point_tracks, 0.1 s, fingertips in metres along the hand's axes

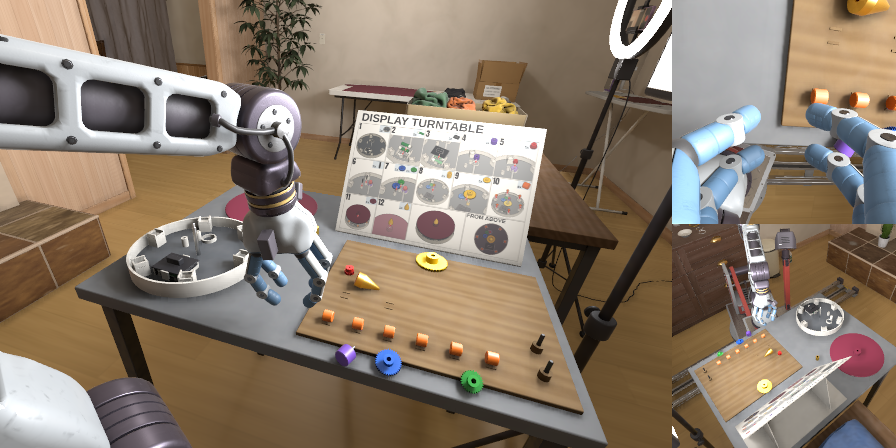R -62 96 500, 10 81 58, 98 2 -19, 34, tips 18 -25 147, 18 25 147, -18 25 147, -18 -25 147. Base. Camera 1168, 5 -88 -48
0: (277.4, 222.2, 0.430)
1: (276.2, 286.2, 0.505)
2: (310.8, 288.1, 0.495)
3 thumb: (0.018, -0.025, 0.147)
4 index: (0.018, 0.025, 0.147)
5 middle: (-0.018, 0.025, 0.147)
6 ring: (-0.018, -0.025, 0.147)
base: (0.000, 0.000, 0.000)

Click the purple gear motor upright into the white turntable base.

0: (308.8, 241.4, 0.413)
1: (306.4, 299.2, 0.496)
2: (339.3, 309.2, 0.474)
3 thumb: (0.018, -0.026, 0.147)
5 middle: (-0.018, 0.024, 0.147)
6 ring: (-0.018, -0.024, 0.147)
